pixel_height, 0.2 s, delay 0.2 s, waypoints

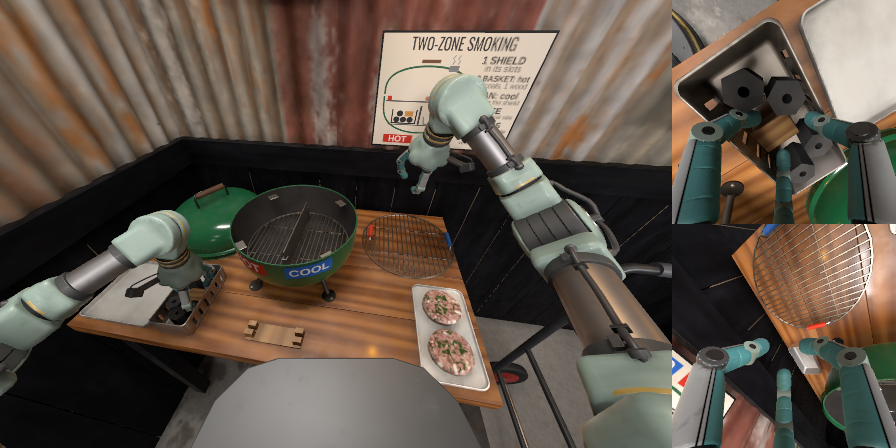R 217 307 550, 0 91 42, -91 18 -37, 40, tips 0 -28 146, 24 14 146, -24 14 147. L -385 527 341, -19 98 8, -97 -20 13, 56, tips 0 35 147, 32 -19 147, -31 -18 147. Base. Head 0 40. Camera 571, 0 65 76, 100 0 0

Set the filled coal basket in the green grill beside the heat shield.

R413178265500500500501t500500500i500500500m500500500 L186279099491500479565t500535500i531483500m469483500 B500500500
